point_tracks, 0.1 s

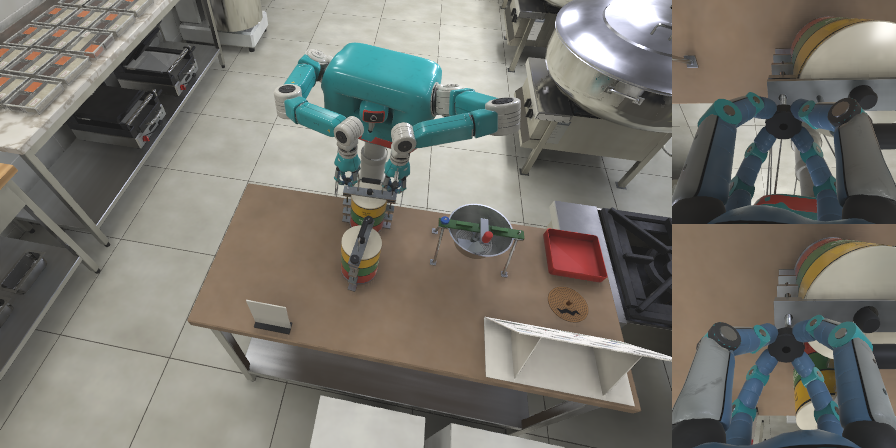R 37 -151 1307, -1 59 81, 56 67 -49, 21, tips 0 -16 123, 19 0 122, 0 18 122, -16 0 123. L 196 -126 1294, -1 59 80, -84 44 -33, 21, tips 0 17 123, 17 0 123, 0 -18 123, -17 0 123. Base. Camera 1201, 0 -59 -81
0: (346.9, 153.3, 1.210)
1: (342.4, 175.5, 1.317)
2: (349.2, 182.8, 1.297)
3: (0.000, -0.016, 0.123)
4: (0.019, 0.000, 0.122)
5: (0.000, 0.018, 0.122)
6: (-0.016, 0.000, 0.123)
10: (397.8, 160.3, 1.198)
11: (388.0, 188.3, 1.287)
12: (397.4, 183.5, 1.301)
13: (0.000, 0.017, 0.123)
14: (0.017, 0.000, 0.123)
15: (0.000, -0.018, 0.123)
16: (-0.017, 0.000, 0.123)
base: (0.000, 0.000, 0.000)

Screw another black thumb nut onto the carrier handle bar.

0: (347.3, 154.1, 1.214)
1: (344.0, 177.4, 1.317)
2: (348.3, 182.0, 1.305)
3: (0.000, -0.005, 0.117)
4: (0.003, -0.002, 0.115)
5: (-0.002, 0.003, 0.115)
6: (0.000, -0.002, 0.115)
10: (397.8, 161.7, 1.201)
11: (389.7, 188.7, 1.294)
12: (395.7, 185.6, 1.302)
13: (0.000, 0.006, 0.117)
14: (0.002, 0.002, 0.116)
15: (0.000, 0.000, 0.113)
16: (-0.002, 0.002, 0.116)
